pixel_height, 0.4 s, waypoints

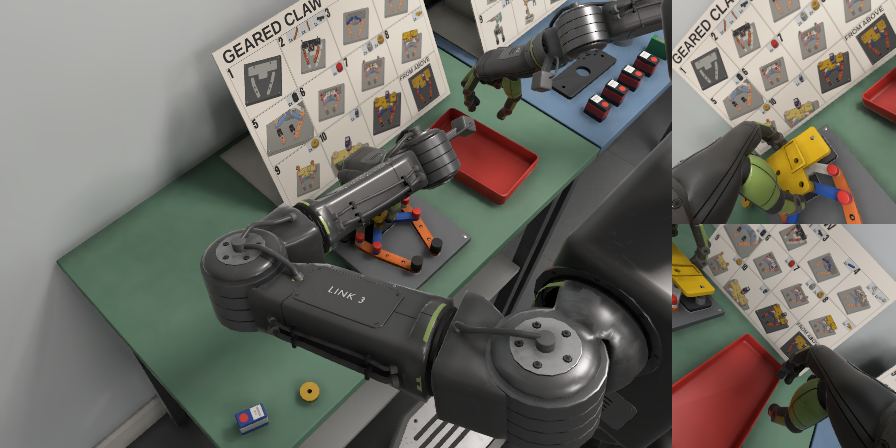R 270 839 832, 0 100 -1, -86 0 50, 36, tips 15 21 124, 23 72 126, 7 72 125, -10 40 66, -21 39 60. L 59 848 640, -1 100 0, 69 0 -72, 72, tips 15 -3 125, 23 -89 125, 7 -90 125, -10 -43 56, -22 -42 51. Base. Camera 915, 0 82 57, 100 0 0

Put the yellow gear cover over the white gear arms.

R487107077500500500501t500500500i500500500m500500500r500500500l500500500 L370199058500500500485t501489501i499508500m500501500r500501500l500500500 B500500500
